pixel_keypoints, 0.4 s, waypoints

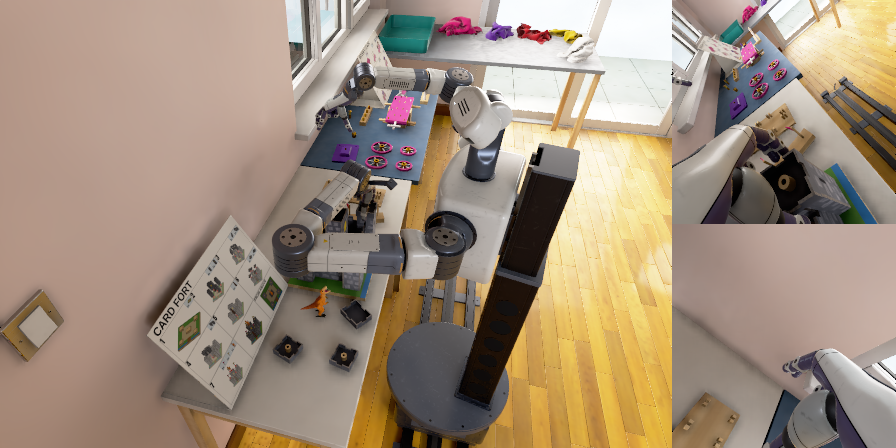R -6 -354 1614, 2 75 66, -97 -14 19, 96, tips 15 -13 123, 24 104 125, 6 106 125, -10 40 66, -21 39 60. L 99 -51 1415, 3 76 65, -26 64 -73, 71, tips 15 -4 125, 24 -90 126, 7 -90 125, -10 -40 66, -21 -39 59. Base. Camera 1060, -2 -76 -65

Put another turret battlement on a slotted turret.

Rt500500500i500502499m500500500r500500499l500500500 L530408466526471465532443471t500501500i500498500m500499500r500500500l500500500 B500500500
